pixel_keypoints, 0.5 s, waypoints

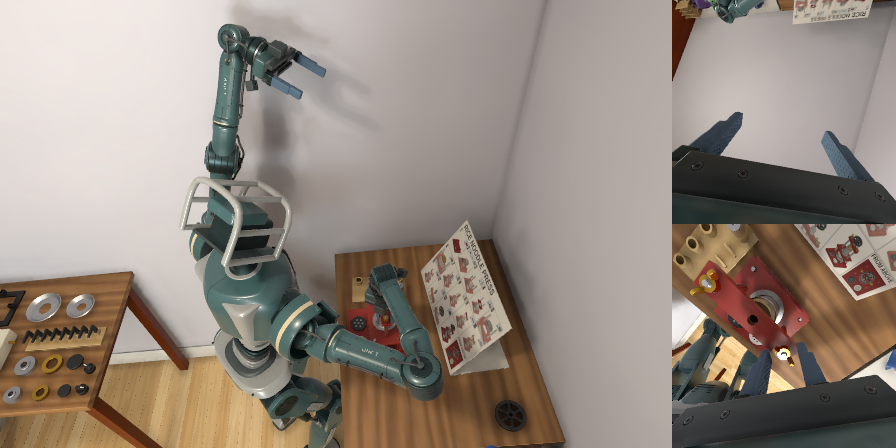R 152 280 1368, 11 67 74, 87 29 -39, 36. L -63 -332 1052, 86 51 -6, 42 -63 65, 110. Base. Camera 2212, -10 -67 -73

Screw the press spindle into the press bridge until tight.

R547586482539616483557626483 L429250501 B500500500
